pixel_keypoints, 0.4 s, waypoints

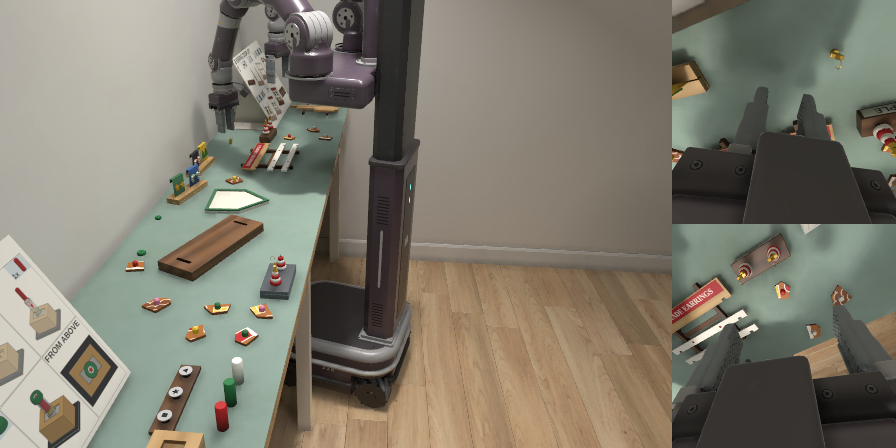R -203 -523 1999, -1 89 46, 42 -41 81, 94. L -377 -330 1927, -1 89 45, 56 -37 74, 32. Base. Camera 678, 1 -89 -46

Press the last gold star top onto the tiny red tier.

R441227500434284500450275500 L391306537399353537389359537 B500500500
